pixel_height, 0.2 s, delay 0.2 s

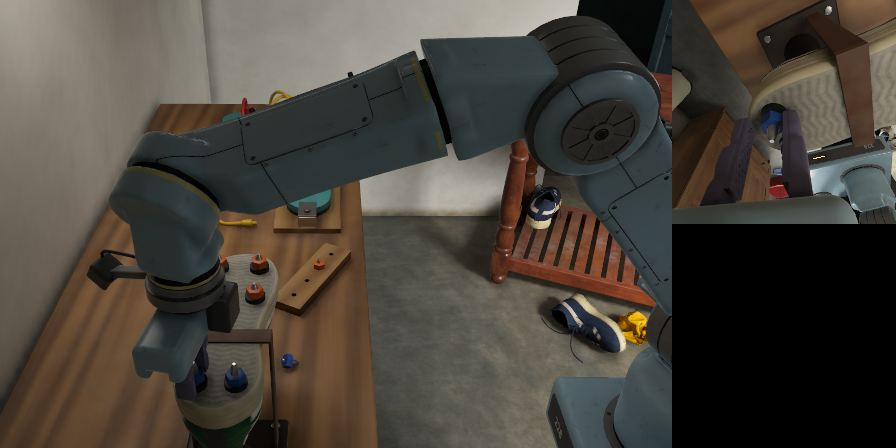R -131 476 473, -1 100 0, 17 0 98, 26. Camera 681, 0 55 83, 100 -1 0

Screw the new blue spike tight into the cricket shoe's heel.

R189359207501435500500
